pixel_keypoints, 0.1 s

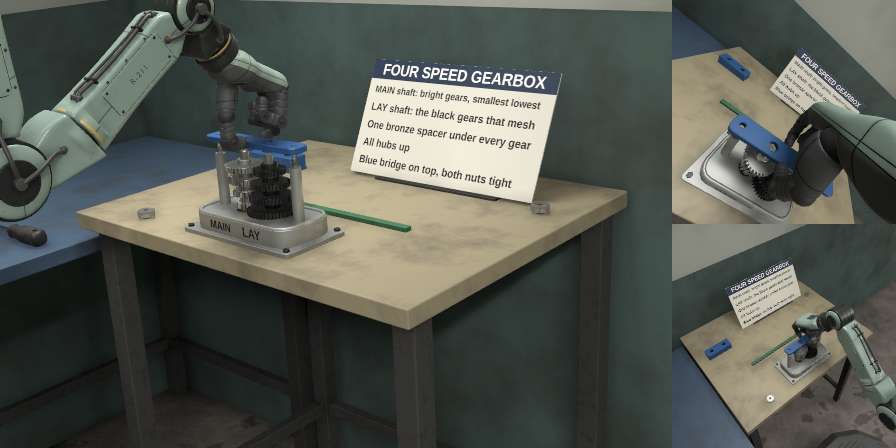R -126 -120 1483, 7 95 32, 68 -28 68, 17, tips 22 31 129, 24 81 130, 8 54 76, -13 51 67. Base. Camera 494, -6 -95 -32

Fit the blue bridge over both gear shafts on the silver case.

R411275501414391505424386498t501516494i502484493m500500500r500500500 B500500500
